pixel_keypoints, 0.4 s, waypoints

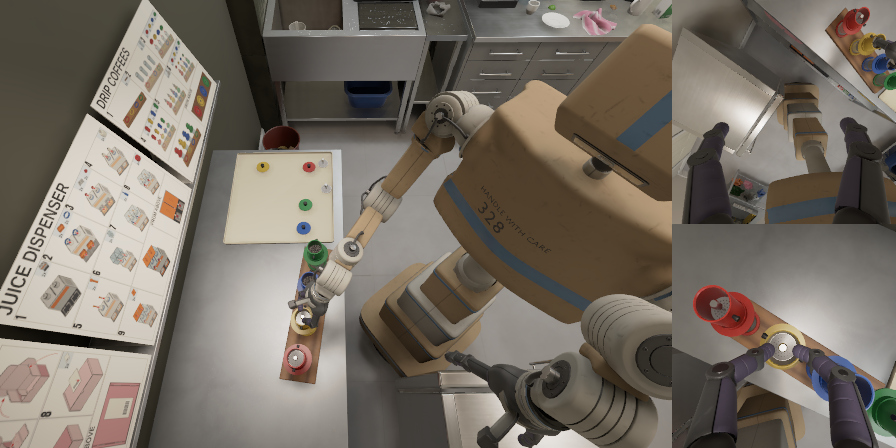R -96 261 927, -39 57 73, -38 -82 43, 20, tips 0 -19 146, 0 18 146. L 240 275 506, 0 46 89, -62 -70 37, 126, tips 0 75 146, 0 -74 147. Base. Camera 1134, 0 -46 -89

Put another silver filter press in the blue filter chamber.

R476570519464607517460583522t500499500i500501500 L688758500 B500500500
